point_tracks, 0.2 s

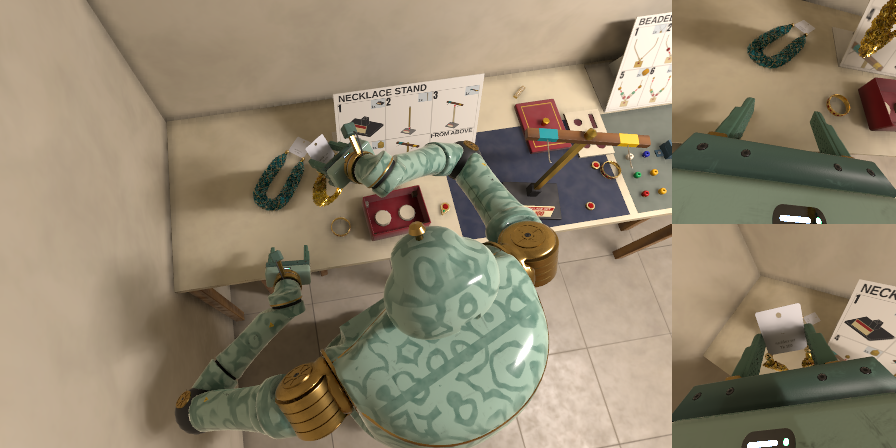R -28 -161 1049, -58 -30 76, 69 -68 26, 55. L -126 75 1223, -6 -53 85, 100 -7 3, 79. Base. Camera 2109, 0 -33 -94
0: (354.4, 164.2, 0.958)
1: (311.6, 164.2, 1.039)
2: (334.0, 143.6, 1.058)
10: (287.1, 278.4, 1.121)
11: (306.6, 249.3, 1.224)
12: (270.4, 251.7, 1.222)
base: (0.000, 0.000, 0.000)

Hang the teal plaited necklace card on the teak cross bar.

0: (354.2, 164.1, 0.958)
1: (313.1, 162.6, 1.040)
2: (332.3, 144.9, 1.057)
10: (286.9, 278.3, 1.121)
11: (306.5, 249.2, 1.224)
12: (270.3, 251.6, 1.222)
base: (0.002, 0.004, -0.051)
